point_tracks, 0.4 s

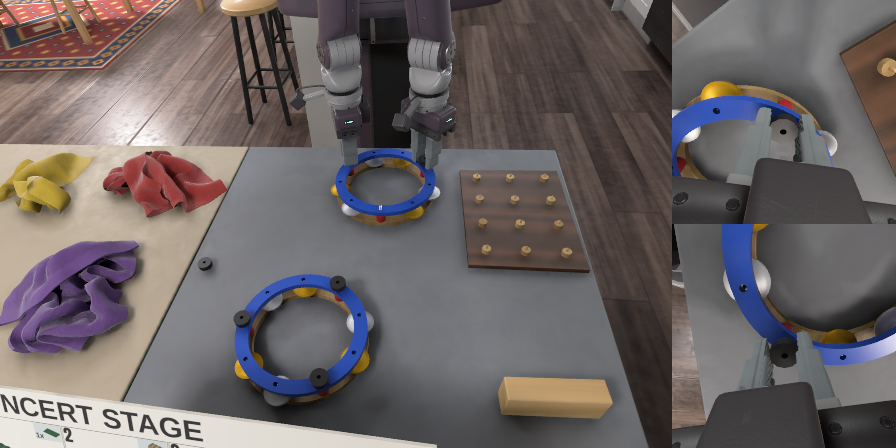R 28 -145 886, 10 69 71, 13 70 -70, 25. L 181 -134 860, 10 69 71, 63 51 -59, 25. Base. Camera 592, -10 -70 -71
0: (343.4, 101.7, 0.800)
1: (346.7, 147.2, 0.902)
2: (350.0, 159.8, 0.870)
10: (427.2, 103.9, 0.775)
11: (432.7, 161.5, 0.847)
12: (416.1, 152.3, 0.873)
base: (0.000, 0.000, 0.000)

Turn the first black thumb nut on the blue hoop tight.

0: (343.8, 103.1, 0.801)
1: (342.7, 152.1, 0.895)
2: (354.9, 157.1, 0.879)
10: (427.3, 103.8, 0.775)
11: (430.6, 160.3, 0.851)
12: (418.2, 153.5, 0.870)
